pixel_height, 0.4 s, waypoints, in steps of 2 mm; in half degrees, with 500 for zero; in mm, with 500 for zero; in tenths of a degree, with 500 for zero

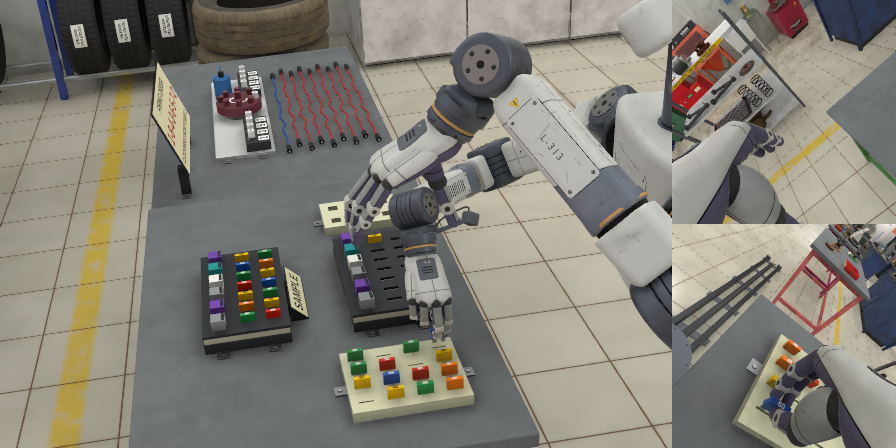R 103 1008 1384, 0 100 0, 14 0 -99, 4, tips 15 37 124, 24 56 125, 7 57 125, -10 40 61, -21 40 55. L 38 557 985, 0 100 0, 100 0 3, 96, tips 15 12 123, 21 -106 124, 4 -106 125, -13 -107 122, -28 -104 102. Base. Camera 1922, -4 49 87, 100 8 0

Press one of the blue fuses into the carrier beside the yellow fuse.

R426290480499500499496t502514495i499493497m499493497r500501497l500500498 L404221683 B500500500
